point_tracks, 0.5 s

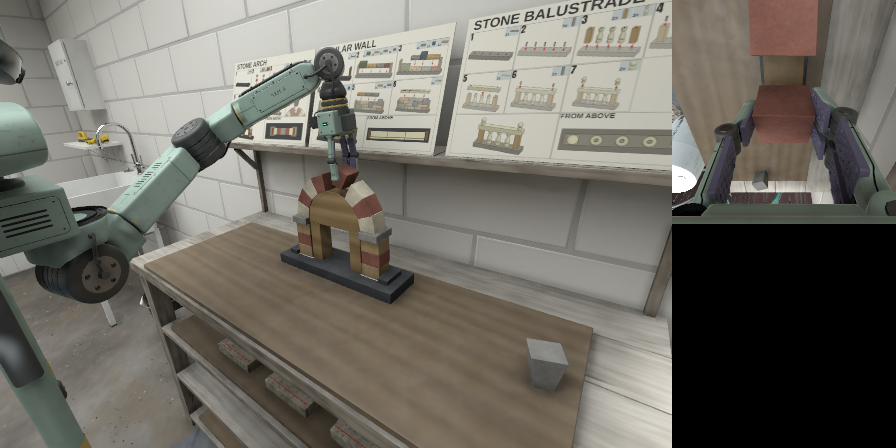R 18 -133 832, 13 94 32, 64 -33 69, 49. Base. Camera 498, -7 -93 -37
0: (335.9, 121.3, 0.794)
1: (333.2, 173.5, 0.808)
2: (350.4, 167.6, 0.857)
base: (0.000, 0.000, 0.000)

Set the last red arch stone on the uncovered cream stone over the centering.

0: (337.7, 124.8, 0.795)
1: (335.3, 176.6, 0.811)
2: (351.0, 171.2, 0.855)
